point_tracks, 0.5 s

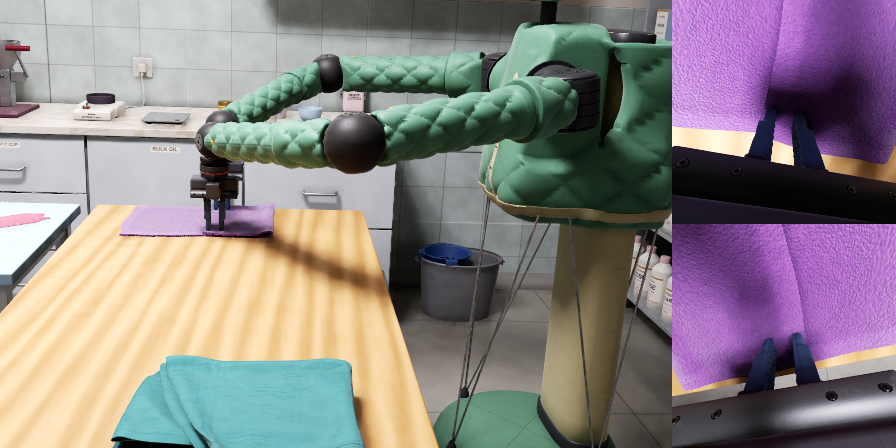R -303 -50 2101, -4 96 28, -100 -3 -6, 20. L -293 3 1919, -3 96 28, 100 2 5, 20. Base. Camera 1375, 4 -96 -28
0: (221.1, 159.7, 2.067)
1: (228.5, 204.2, 2.102)
2: (213.5, 203.8, 2.100)
10: (213.6, 176.1, 1.885)
11: (222.3, 224.5, 1.920)
12: (205.7, 224.2, 1.918)
base: (0.000, 0.000, 0.000)

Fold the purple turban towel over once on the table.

0: (220.9, 160.9, 2.069)
1: (228.9, 205.4, 2.104)
2: (212.8, 204.9, 2.101)
10: (213.7, 177.8, 1.887)
11: (223.0, 226.2, 1.922)
12: (205.2, 225.8, 1.920)
